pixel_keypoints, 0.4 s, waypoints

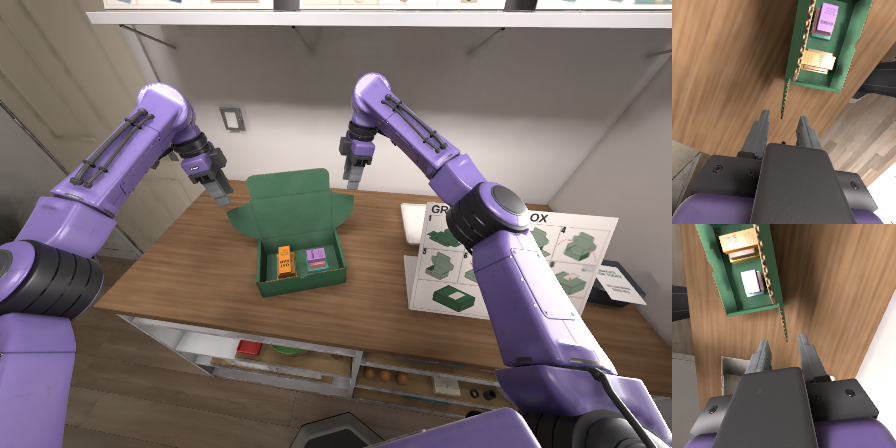R 41 -122 626, -16 74 66, -21 -68 71, 40. L -287 -75 577, 17 69 70, 20 67 -71, 40. Base. Head -12 44. Camera 607, 0 -72 -69

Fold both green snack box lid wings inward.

R521383526514451529510436518 L367406528392475530394457519 B500500500
